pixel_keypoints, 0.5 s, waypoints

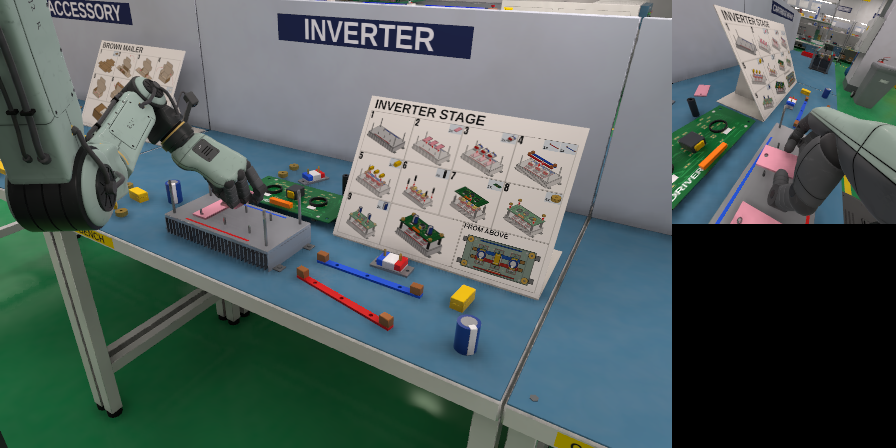R -190 -47 1018, 18 67 72, 87 23 -44, 18, tips 22 30 129, 23 81 131, 8 54 79, -13 51 69. Base. Camera 517, 0 -89 -46

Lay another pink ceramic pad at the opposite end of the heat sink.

R403420480419486477428490483t501503499i501495498m500500500r500500501 B500500500
